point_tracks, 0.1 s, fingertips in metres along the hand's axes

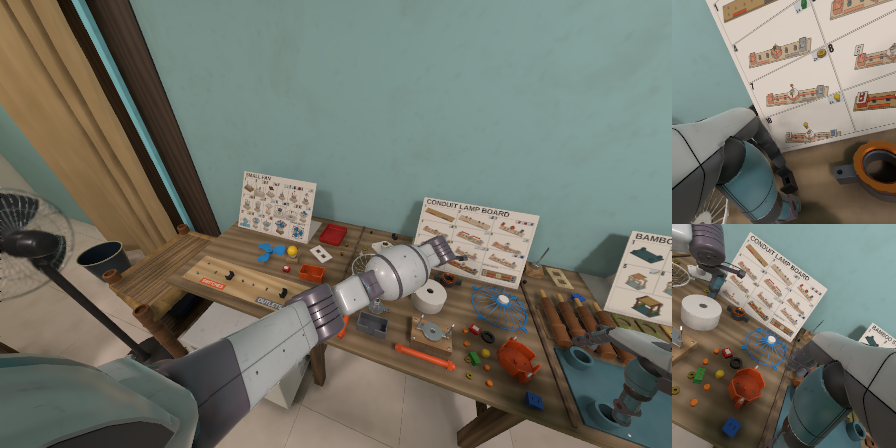R 554 314 467, 1 80 60, 34 -56 75, 119, tips 21 -14 152, 30 130 154, 6 130 154. L 344 195 948, 0 80 60, 4 60 -80, 26, tips 21 -26 154, 22 -91 155, 8 -54 93. Base. Camera 1551, 0 -80 -60
0: (648.4, 346.3, 0.395)
1: (621.5, 413.7, 0.415)
2: (584.0, 341.4, 0.519)
3 thumb: (0.021, -0.014, 0.152)
4 index: (0.030, 0.130, 0.154)
5 middle: (0.006, 0.130, 0.154)
10: (422.8, 248.3, 0.876)
11: (418.1, 273.3, 0.929)
12: (414.4, 265.0, 0.966)
13 thumb: (0.021, -0.026, 0.154)
14 index: (0.022, -0.091, 0.155)
15 middle: (0.008, -0.054, 0.093)
base: (0.000, 0.000, 0.000)

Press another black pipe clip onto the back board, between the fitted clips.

0: (648.5, 346.4, 0.395)
1: (621.5, 413.7, 0.415)
2: (584.0, 341.5, 0.519)
5 middle: (0.006, 0.130, 0.155)
10: (422.9, 248.3, 0.876)
11: (418.1, 273.3, 0.929)
12: (414.5, 265.0, 0.966)
14 index: (0.021, -0.090, 0.155)
15 middle: (0.008, -0.055, 0.093)
